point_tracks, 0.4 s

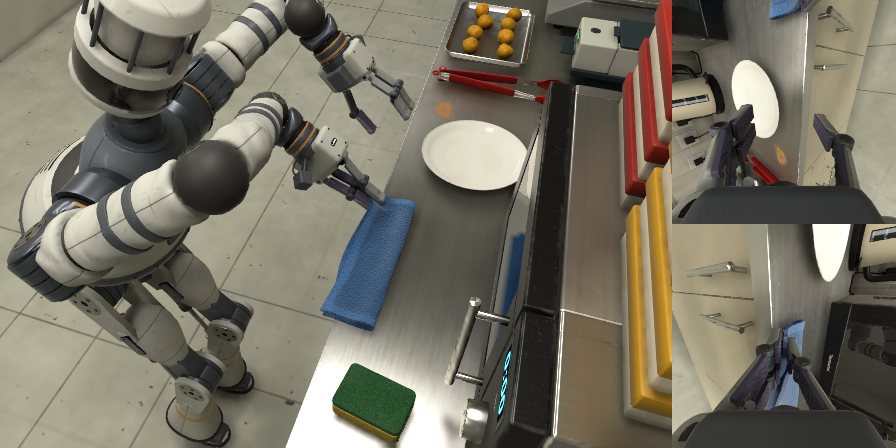R 66 -47 959, 77 58 27, 55 -40 -73, 5. L 94 -198 1016, 63 65 42, -71 27 66, 75. Camera 711, 0 -66 -75
0: (319.3, 154.0, 0.927)
1: (368.6, 199.4, 0.968)
2: (377.2, 193.1, 0.950)
10: (345.1, 65.4, 0.966)
11: (366.7, 125.5, 1.047)
12: (406.4, 105.0, 0.984)

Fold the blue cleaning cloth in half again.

0: (318.9, 152.0, 0.923)
1: (370.9, 195.6, 0.960)
2: (377.3, 191.3, 0.944)
10: (345.0, 65.3, 0.966)
11: (366.6, 125.5, 1.047)
12: (406.3, 104.9, 0.984)
